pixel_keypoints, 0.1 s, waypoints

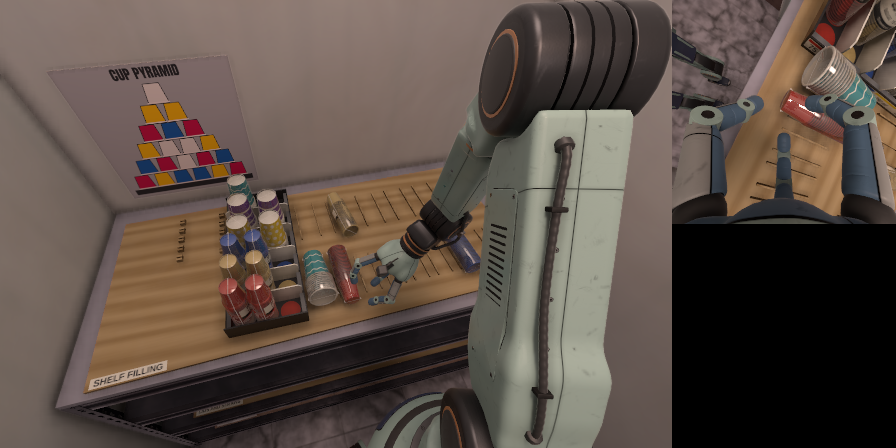R 76 150 716, -54 66 53, -27 -73 64, 55, tips 0 -35 146, 31 18 146, -31 18 146. Base. Camera 737, 0 -66 -75

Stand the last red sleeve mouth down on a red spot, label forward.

R563548502535611506526575499t500500500i500500500m500500500 B500500500
